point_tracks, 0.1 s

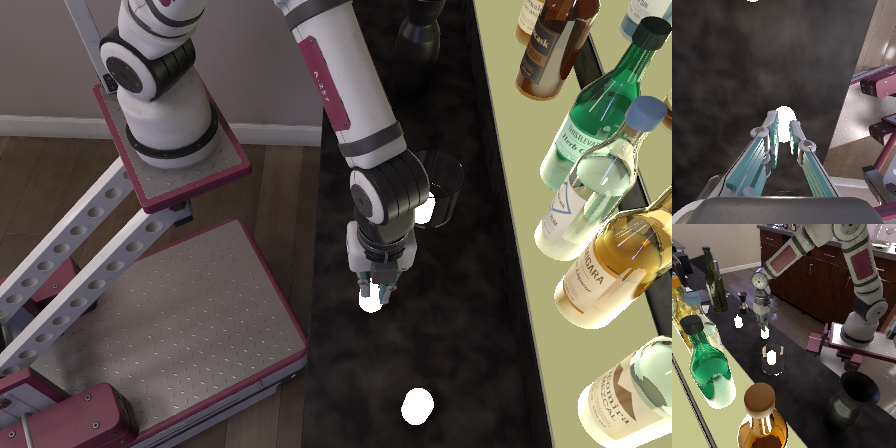R 57 93 793, -1 55 84, -100 7 -6, 13. Camera 777, 1 -55 -83
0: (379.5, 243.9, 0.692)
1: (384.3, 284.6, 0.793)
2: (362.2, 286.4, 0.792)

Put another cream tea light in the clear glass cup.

0: (379.6, 242.1, 0.690)
1: (383.3, 283.3, 0.791)
2: (363.4, 284.9, 0.789)
